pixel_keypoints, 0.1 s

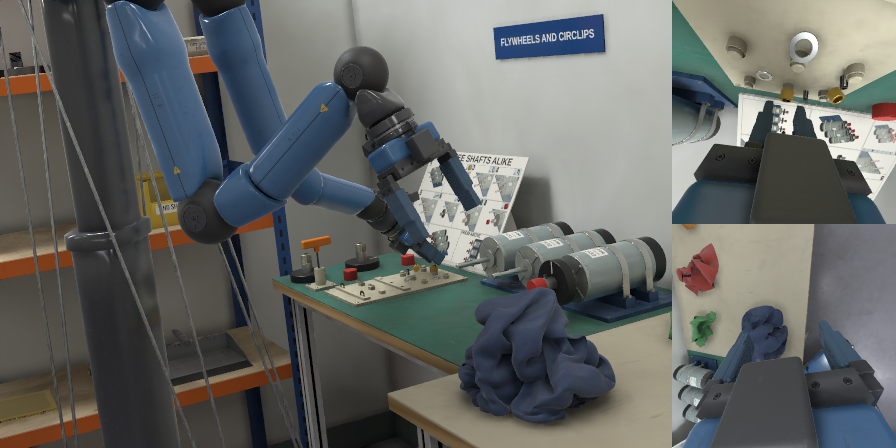R 147 -11 1257, 51 86 -1, -73 42 -53, 94. L 237 80 2245, 71 56 42, -43 -12 90, 31. Camera 562, -11 -98 -18

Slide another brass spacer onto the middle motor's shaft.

R562373500 L562514501
